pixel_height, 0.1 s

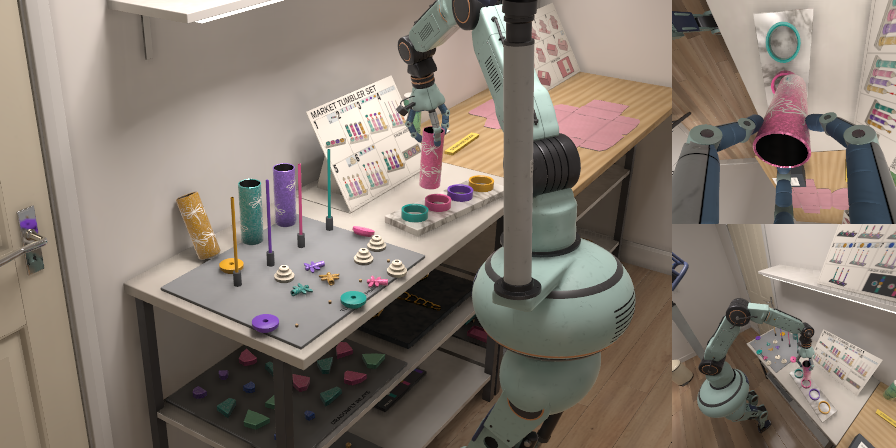R 253 830 2213, 21 98 6, -19 -2 98, 53, tips 0 -34 146, 31 18 146, -29 16 146. Base. Camera 1057, 0 44 90, 100 0 0

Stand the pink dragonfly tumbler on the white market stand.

R438143206497498497485t500519493i478487491m519487492 B500500500
